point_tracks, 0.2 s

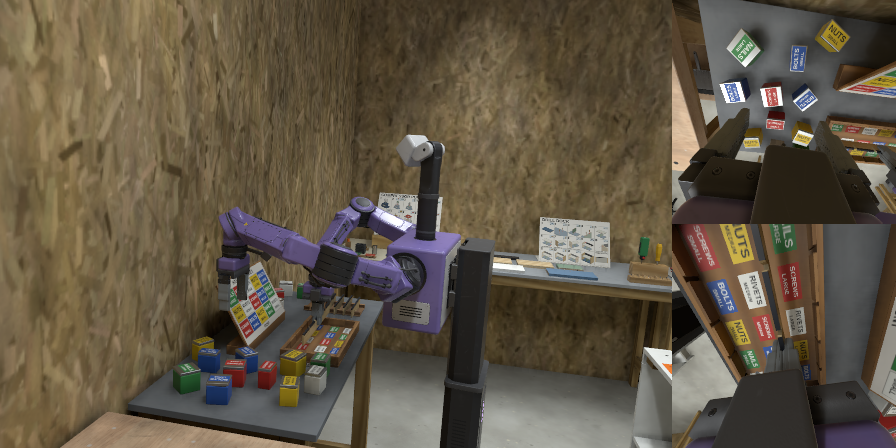R -61 313 1852, -5 98 18, -97 -9 22, 4. L -276 206 1532, -5 99 16, 28 -14 95, 94. Base. Camera 682, 5 -99 -16
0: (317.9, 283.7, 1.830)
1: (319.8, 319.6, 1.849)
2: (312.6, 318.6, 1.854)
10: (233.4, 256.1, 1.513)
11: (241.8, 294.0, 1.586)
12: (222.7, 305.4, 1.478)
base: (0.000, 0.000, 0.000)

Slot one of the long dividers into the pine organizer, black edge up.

0: (319.3, 285.8, 1.821)
1: (320.7, 321.8, 1.841)
2: (314.7, 321.0, 1.845)
10: (233.4, 256.1, 1.513)
11: (241.8, 294.0, 1.587)
12: (222.7, 305.4, 1.479)
